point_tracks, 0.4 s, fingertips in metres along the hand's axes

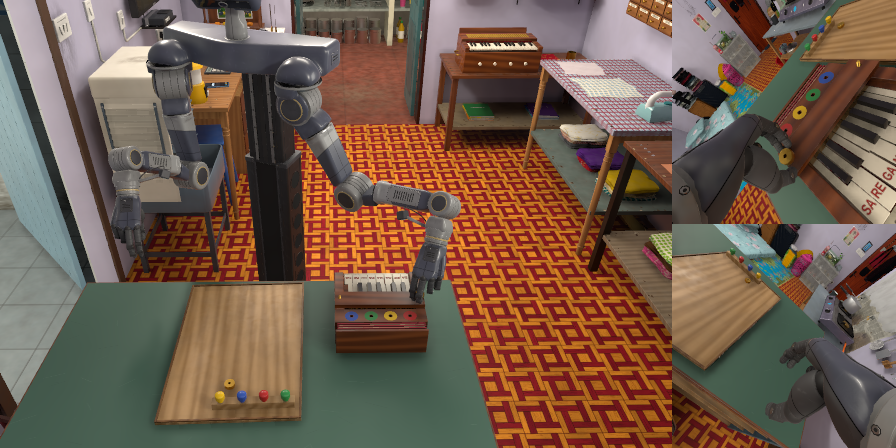R -544 56 1501, 0 83 56, 13 56 -82, 64, tips 15 7 125, 24 86 125, 6 86 125, -10 40 66, -22 39 59. L 220 179 1423, -1 82 57, 38 -52 76, 30, tips 15 -24 124, 24 -69 125, 6 -69 126, -10 -41 63, -22 -40 57. Base. Camera 1890, 0 -83 -56
0: (129.6, 206.8, 1.433)
1: (141.5, 234.5, 1.535)
2: (136.3, 252.4, 1.466)
3 thumb: (0.015, 0.007, 0.125)
4 index: (0.024, 0.086, 0.125)
5 middle: (0.006, 0.086, 0.125)
6 ring: (-0.010, 0.040, 0.066)
7 little: (-0.022, 0.039, 0.059)
10: (423.3, 255.1, 1.354)
11: (421.0, 285.3, 1.442)
12: (416.2, 297.0, 1.404)
13 thumb: (0.015, -0.024, 0.124)
14 index: (0.024, -0.069, 0.125)
15 middle: (0.006, -0.069, 0.126)
16 ring: (-0.010, -0.041, 0.063)
17 little: (-0.022, -0.040, 0.057)
base: (0.000, 0.000, 0.000)

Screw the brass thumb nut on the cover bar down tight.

0: (129.5, 206.9, 1.433)
1: (141.4, 234.6, 1.535)
2: (136.2, 252.5, 1.466)
3 thumb: (0.015, 0.008, 0.125)
6 ring: (-0.010, 0.040, 0.065)
7 little: (-0.021, 0.039, 0.059)
10: (423.1, 255.3, 1.353)
11: (413.3, 285.7, 1.440)
12: (423.3, 297.2, 1.403)
14 index: (0.024, -0.068, 0.125)
16 ring: (-0.010, -0.041, 0.065)
17 little: (-0.021, -0.040, 0.059)
